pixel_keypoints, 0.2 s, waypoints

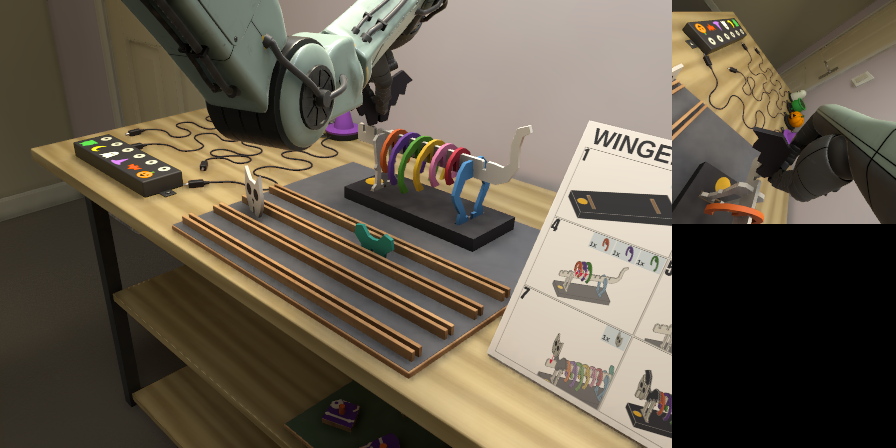R 68 -200 1054, 22 71 67, -58 -46 67, 0, tips 19 48 149, 22 67 150, 8 54 76, -13 52 67. Base. Camera 464, -1 -90 -44

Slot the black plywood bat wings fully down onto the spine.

R526220501544321501536315501t502515495i503485495m500499500r500500500 B500500500
